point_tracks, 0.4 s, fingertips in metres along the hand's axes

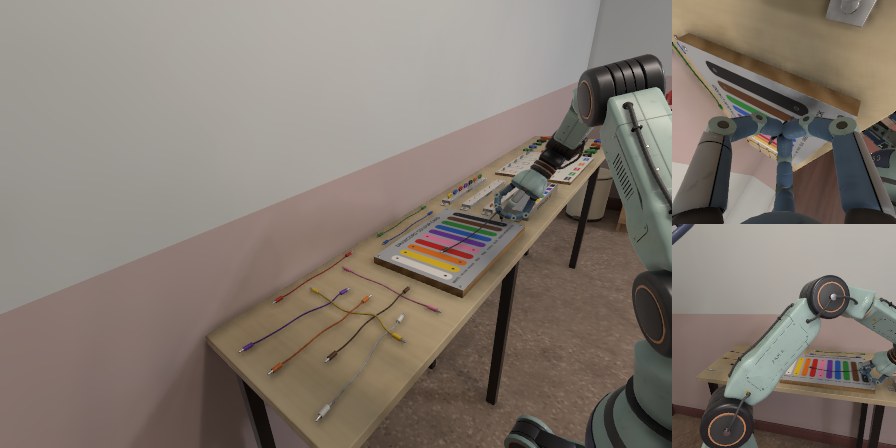R 483 -24 994, -56 78 29, 37 55 -75, 3, tips 0 -10 133, 6 4 131, -10 7 133. Base. Camera 495, -9 -90 -42
0: (530.1, 181.5, 0.959)
1: (497.5, 212.8, 1.003)
2: (503.4, 217.1, 0.985)
3 thumb: (0.000, -0.010, 0.133)
4 index: (0.006, 0.004, 0.131)
5 middle: (-0.010, 0.007, 0.133)
base: (0.000, 0.000, 0.000)

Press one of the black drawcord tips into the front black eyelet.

0: (530.2, 181.4, 0.958)
1: (497.9, 213.1, 1.001)
2: (503.0, 216.7, 0.986)
3 thumb: (0.000, -0.003, 0.127)
4 index: (0.006, 0.004, 0.132)
5 middle: (-0.002, 0.000, 0.125)
